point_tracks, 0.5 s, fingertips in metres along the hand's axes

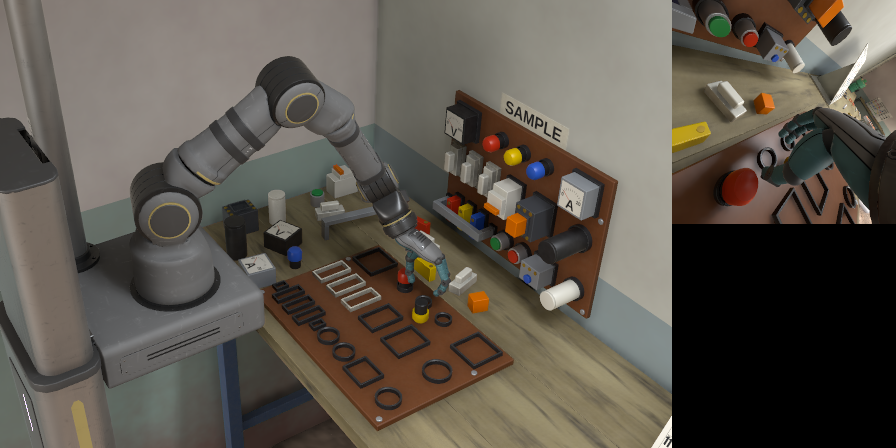R 168 111 1673, 0 85 53, 82 31 -49, 46, tips 12 10 104, 18 69 105, 3 69 105. Base. Camera 1081, 0 -83 -56
0: (428.3, 228.1, 1.609)
1: (409.3, 276.2, 1.689)
2: (440.0, 288.2, 1.657)
3 thumb: (0.012, 0.010, 0.104)
4 index: (0.018, 0.069, 0.105)
5 middle: (0.003, 0.069, 0.105)
base: (0.000, 0.000, 0.000)

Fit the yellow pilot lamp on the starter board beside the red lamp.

0: (429.7, 211.4, 1.589)
1: (410.3, 260.8, 1.669)
2: (441.6, 272.7, 1.636)
5 middle: (0.004, 0.069, 0.105)
